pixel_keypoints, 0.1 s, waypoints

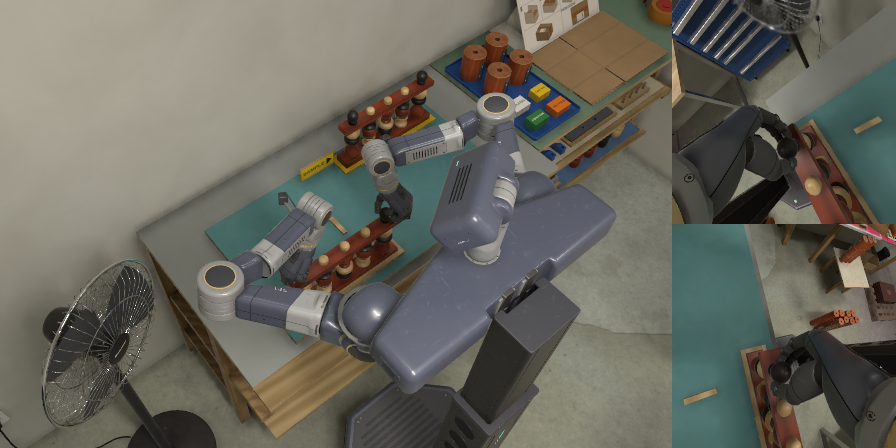R 135 -30 1761, -35 50 79, 93 31 21, 30, tips 16 24 124, 24 68 125, 6 69 125, -10 40 65, -21 39 59. L -88 113 1658, 26 36 90, 72 -69 7, 29, tips 15 -24 125, 24 -68 126, 6 -68 125, -10 -40 61, -21 -40 55. Base. Camera 1650, 1 -57 -82

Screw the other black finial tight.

R569445499544479501556485498t501516496i499494498m500494497r500500496l500500497 L448542500469559500459573500t502482495i499507498m500508498r500500498l500500498 B500500500
